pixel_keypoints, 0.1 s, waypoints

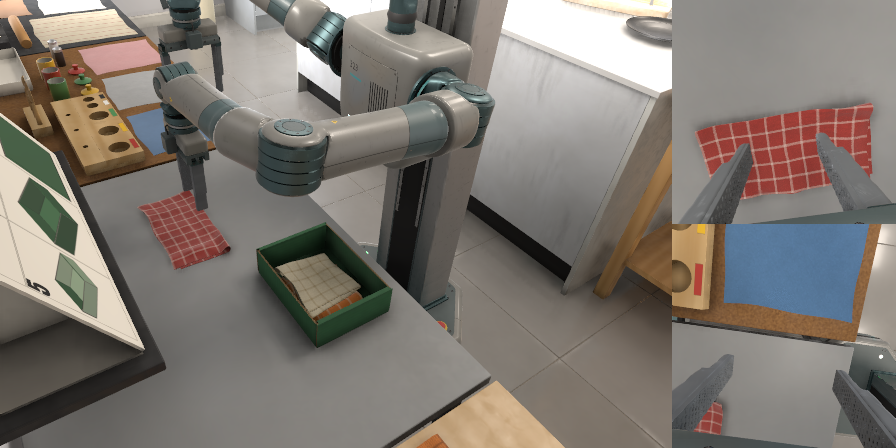R -351 -335 1305, -3 77 64, 83 -33 44, 110. L -311 -65 1139, -4 77 63, 54 55 -64, 71. Base. Camera 1549, 4 -77 -64

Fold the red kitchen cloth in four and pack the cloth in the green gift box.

R354230501336309500385294501 L361400523376484522361452521 B500500500
